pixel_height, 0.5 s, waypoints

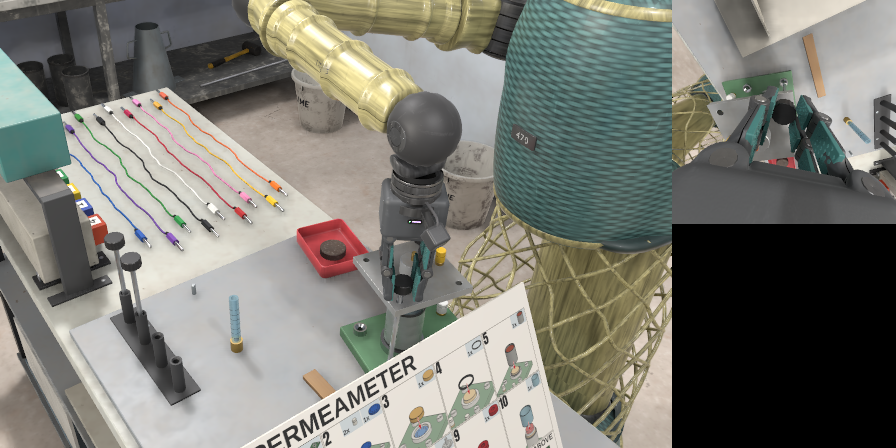R 115 610 712, -1 100 0, -100 -1 0, 27. Base. Camera 840, 2 59 81, 100 -4 0

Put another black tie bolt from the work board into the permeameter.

R400286215500500500494 B500500500
